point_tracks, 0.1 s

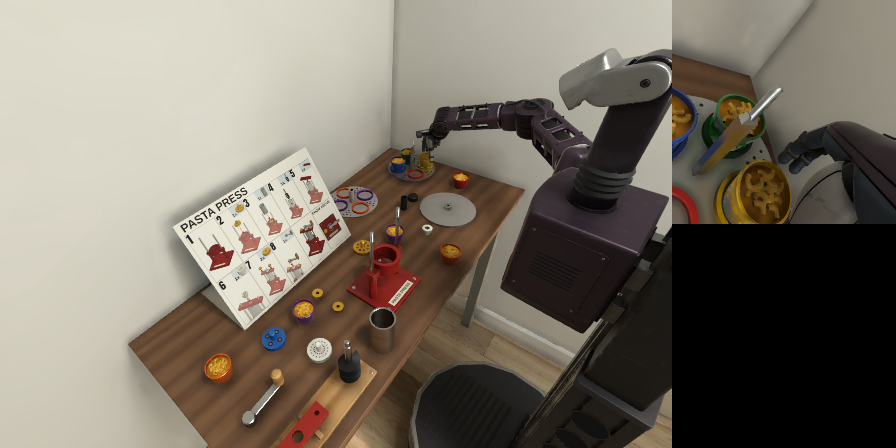R 343 -260 1291, 9 75 65, -4 -65 76, 67, tips 12 -1 105, 20 79 105, 5 79 106, -9 34 55, -18 33 50. Base. Camera 739, -8 -75 -65
0: (430.3, 122.5, 1.213)
1: (430.3, 159.0, 1.258)
2: (424.5, 147.2, 1.324)
3: (0.012, -0.001, 0.105)
4: (0.020, 0.079, 0.105)
5: (0.005, 0.079, 0.106)
6: (-0.009, 0.034, 0.055)
7: (-0.018, 0.033, 0.050)
base: (0.000, 0.000, 0.000)

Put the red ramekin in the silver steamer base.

0: (434.8, 124.2, 1.185)
1: (436.9, 161.1, 1.230)
2: (429.9, 149.2, 1.296)
